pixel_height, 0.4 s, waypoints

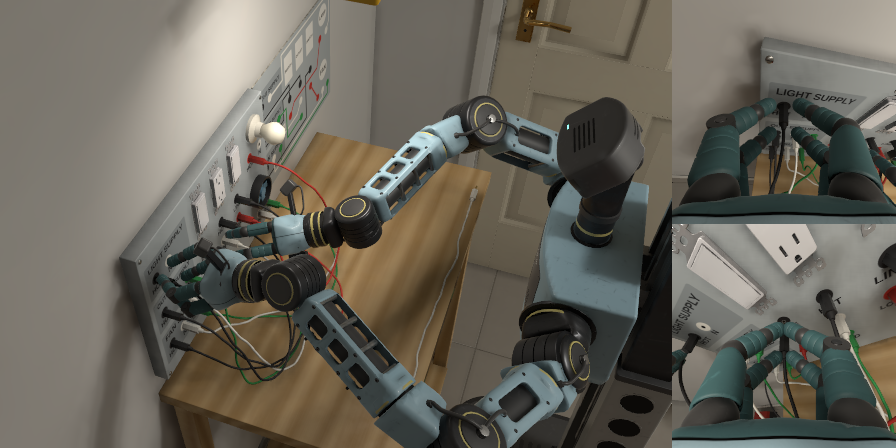R -168 944 877, -95 31 6, 26 64 72, 0, tips 19 -6 131, 19 7 130, -19 9 131, -19 -9 131. L -237 862 731, -84 40 37, 33 -17 93, 16, tips 19 16 131, 19 -16 131, -19 -16 131, -19 16 131. Base. Camera 1169, 0 71 70, 100 0 0

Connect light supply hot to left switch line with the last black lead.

R231242226t500502499i500495498m500492497r500506497 L176277307500500500499t500500500i500500500m500500500r500500500 B500500500
